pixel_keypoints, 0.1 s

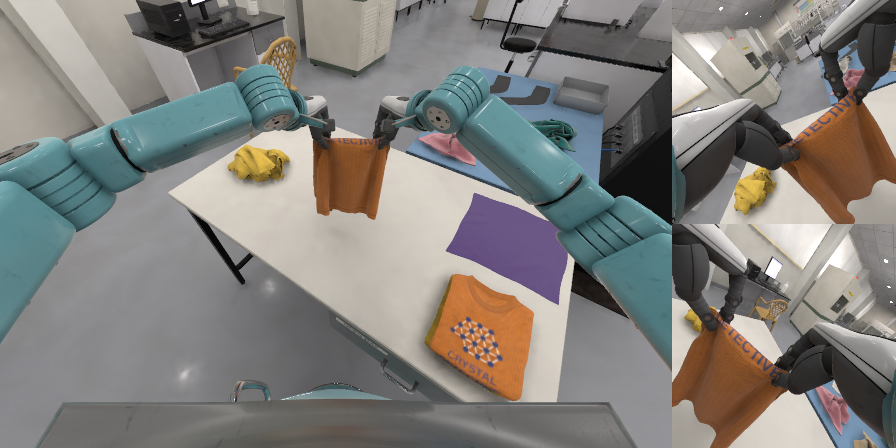R 99 -192 569, -21 41 89, -16 -91 38, 1, tips 12 36 125, 22 50 126, 6 54 125. L -26 -192 568, 22 41 88, -17 91 -38, 2, tips 18 -35 125, 21 -52 126, 5 -51 124. Base. Head 0 52. Camera 1447, 0 -62 -79

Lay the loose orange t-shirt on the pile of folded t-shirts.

R565306498543377501542370496t507536482i497475487m499488494 L471305497487377500488370496t501464482i497527486m500510495 B484489436 E499500
